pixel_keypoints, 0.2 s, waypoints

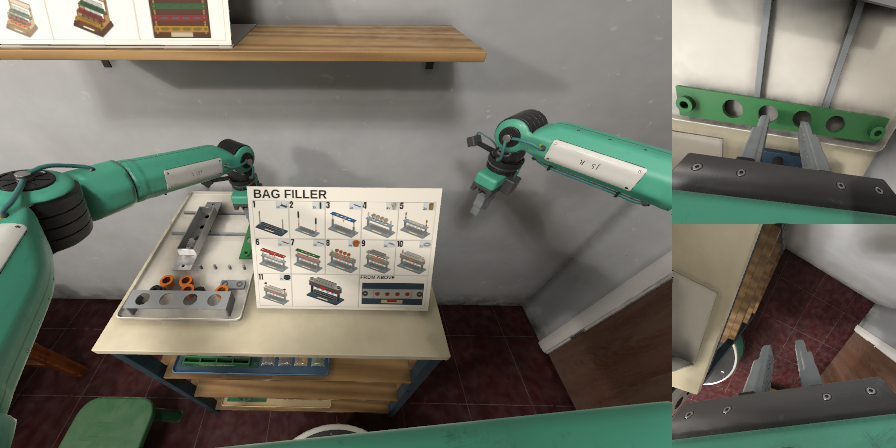R 370 -43 693, 0 69 73, 80 -44 41, 27. L -252 -26 825, 0 69 72, 1 -72 69, 35. Base. Camera 628, 0 -69 -72

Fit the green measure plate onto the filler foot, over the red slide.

R663415500 L408443508419480507415498507 B500500500
